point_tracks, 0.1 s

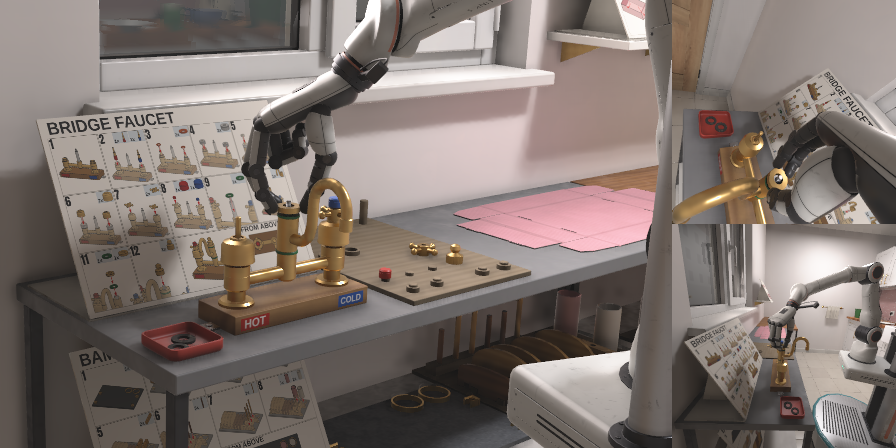R -68 -35 1622, -5 97 25, -100 -7 5, 27, tips 22 41 177, 34 91 178, 9 88 178, -15 61 80, -31 60 72. Base. Camera 559, 4 -96 -26
0: (291.7, 116.8, 1.591)
1: (304.3, 199.9, 1.621)
2: (272.3, 197.8, 1.623)
3: (0.022, 0.041, 0.177)
4: (0.034, 0.091, 0.178)
5: (0.009, 0.088, 0.178)
6: (-0.015, 0.061, 0.080)
7: (-0.031, 0.060, 0.072)
base: (0.000, 0.000, 0.000)

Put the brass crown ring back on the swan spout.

0: (291.3, 117.4, 1.593)
1: (298.7, 200.1, 1.622)
2: (277.0, 198.7, 1.624)
3: (0.023, 0.050, 0.175)
4: (0.033, 0.088, 0.177)
5: (0.009, 0.084, 0.176)
7: (-0.030, 0.059, 0.073)
